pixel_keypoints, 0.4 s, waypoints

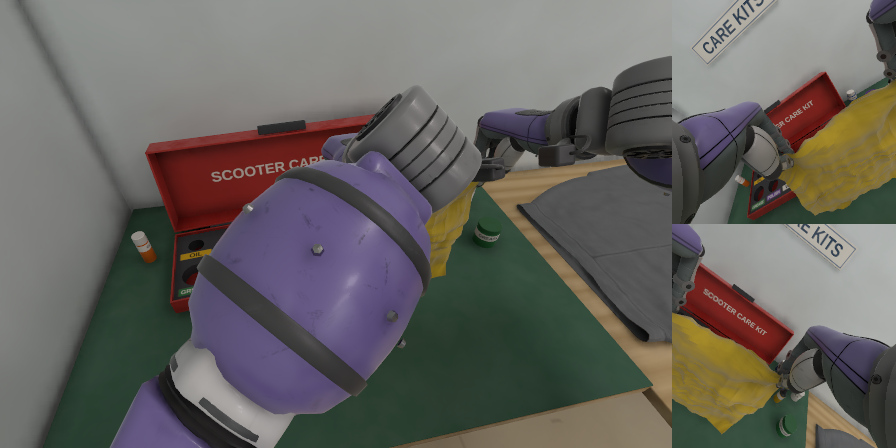R 207 -72 493, -10 54 84, -32 -81 49, 0, tips 13 40 125, 22 49 125, 3 50 126, -13 47 121. L 25 -33 454, -8 54 84, 26 82 -50, 0, tips 15 -34 122, 21 -45 124, 4 -43 123, -13 -47 122. Base. Camera 550, 0 -73 -68

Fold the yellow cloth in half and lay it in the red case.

R680325509640433507633419507t508544473i496474486m502485491r500500500 L528362511517472508513454508t506464481i498521487m502508494 B584498499
